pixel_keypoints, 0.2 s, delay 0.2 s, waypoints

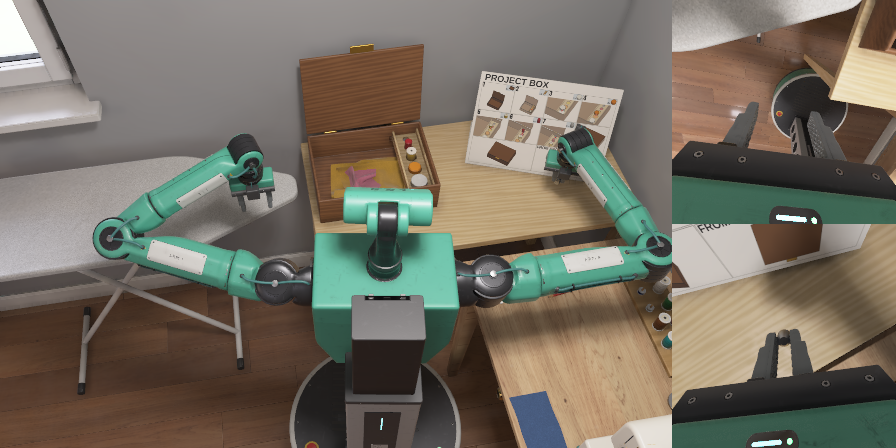R 668 -138 1940, 10 37 92, 96 20 -19, 15. L -212 -52 1729, 3 58 82, 99 -15 7, 60. Base. Camera 2430, -3 -58 -82

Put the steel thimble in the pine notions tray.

R695380505684408505693411506 L414427500435466500406473500 B500500500
